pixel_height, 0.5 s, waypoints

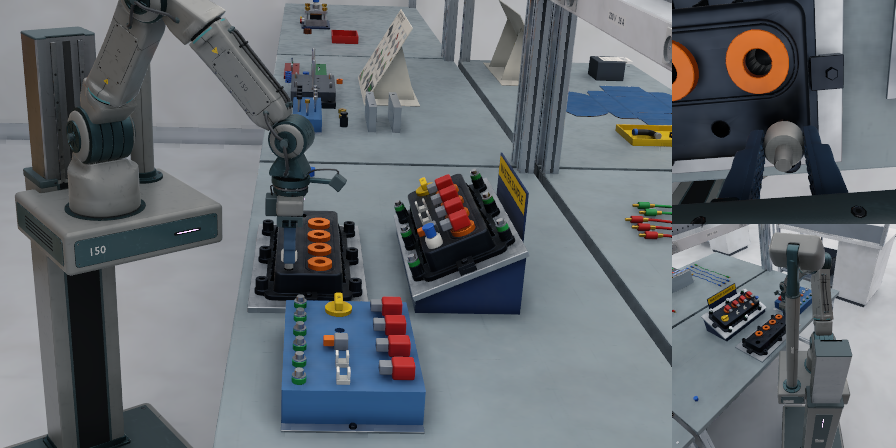R -65 686 1628, 0 100 0, 3 0 -100, 28. Base. Camera 780, 1 36 93, 100 -3 0

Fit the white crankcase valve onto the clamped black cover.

R288265068500500500489 B500500500
